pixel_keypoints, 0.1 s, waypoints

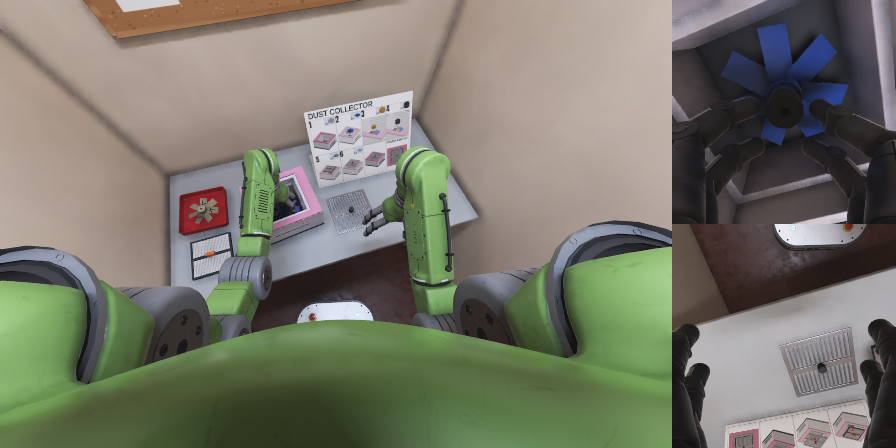R 160 6 647, 0 42 91, -100 4 -2, 126, tips 18 -74 147, 18 74 147, -18 74 147, -18 -74 147. L -205 -60 847, 0 41 91, 100 -4 2, 37, tips 18 27 146, 18 -26 146, -18 -24 146, -18 24 146. Base. Camera 1624, 0 -41 -91

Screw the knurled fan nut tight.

R565471500 L442446504453465513446478495t500499500i500501501m500498500r500502501 B500500500
